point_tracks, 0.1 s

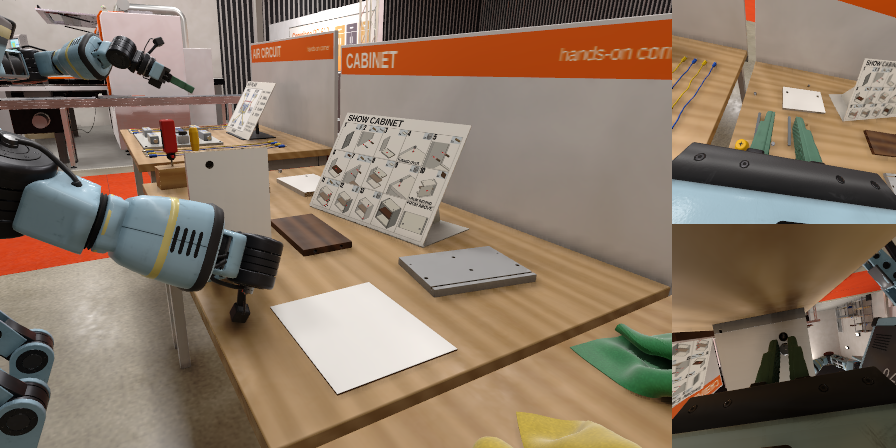R -211 63 801, -46 5 89, -87 19 -46, 13. L -468 -431 1378, 79 36 50, 40 31 -86, 26. Base. Camera 1139, 1 -94 -33
0: (238.1, 258.8, 0.695)
1: (229.7, 255.1, 0.808)
2: (212.4, 259.1, 0.793)
10: (150.6, 67.5, 1.318)
11: (189.1, 88.0, 1.358)
12: (187.6, 87.4, 1.398)
base: (0.000, 0.000, 0.000)

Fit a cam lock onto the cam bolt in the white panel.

0: (237.2, 265.5, 0.700)
1: (227.2, 260.9, 0.812)
2: (216.5, 263.0, 0.803)
10: (150.5, 67.3, 1.318)
11: (189.1, 87.7, 1.357)
12: (187.5, 87.1, 1.398)
